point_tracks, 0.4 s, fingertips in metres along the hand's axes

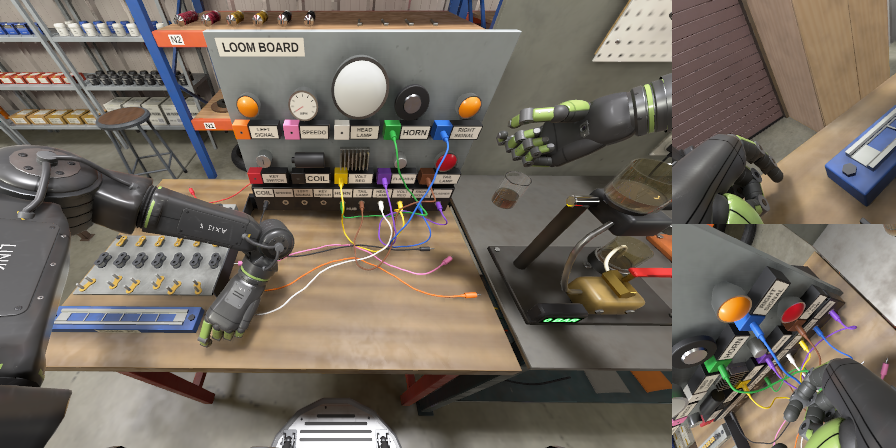R 262 -147 391, -98 1 21, 21 13 97, 11, tips 18 29 106, 18 65 108, 6 44 74, -10 40 66, -22 39 60. L -237 209 514, -37 66 66, 33 -57 75, 46, tips 15 -5 121, 15 -88 122, 7 -44 74, -10 -40 66, -22 -39 59. Base. Head 0 47. Camera 539, 0 -68 -73
0: (590.0, 123.6, 0.365)
1: (504.0, 125.8, 0.376)
2: (495.6, 135.2, 0.405)
3 thumb: (0.018, 0.029, 0.106)
4 index: (0.018, 0.065, 0.108)
5 middle: (0.006, 0.044, 0.074)
6 ring: (-0.010, 0.040, 0.066)
7 little: (-0.022, 0.039, 0.060)
10: (226.3, 296.1, 0.436)
11: (231.9, 309.6, 0.539)
12: (210.7, 337.0, 0.490)
13 thumb: (0.015, -0.005, 0.121)
14 index: (0.015, -0.088, 0.122)
15 middle: (0.007, -0.044, 0.074)
16 ring: (-0.010, -0.040, 0.066)
17 little: (-0.022, -0.039, 0.059)
base: (0.000, 0.000, 0.000)
head: (0.000, 0.822)

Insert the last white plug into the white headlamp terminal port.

0: (589.9, 123.6, 0.365)
1: (504.0, 125.8, 0.376)
2: (495.6, 135.2, 0.405)
3 thumb: (0.018, 0.028, 0.106)
4 index: (0.017, 0.065, 0.108)
5 middle: (0.006, 0.044, 0.075)
7 little: (-0.021, 0.039, 0.060)
10: (226.9, 294.8, 0.435)
11: (230.1, 311.7, 0.532)
12: (213.7, 332.6, 0.494)
13 thumb: (0.016, -0.018, 0.109)
14 index: (0.016, -0.076, 0.107)
17 little: (-0.021, -0.039, 0.060)
head: (0.002, 0.821)
